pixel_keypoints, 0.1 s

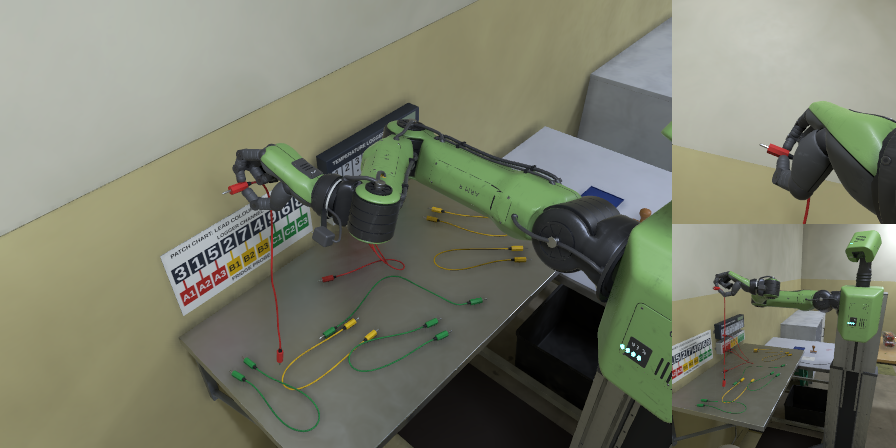R -147 -57 875, -78 25 57, -38 -92 -12, 1, tips 18 35 106, 18 57 107, 7 45 63, -10 43 56. Base. Camera 1030, -8 -76 -65

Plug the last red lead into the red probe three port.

R462407500406451499402436500t502511495i502490494m500500500r500500500 B500500500
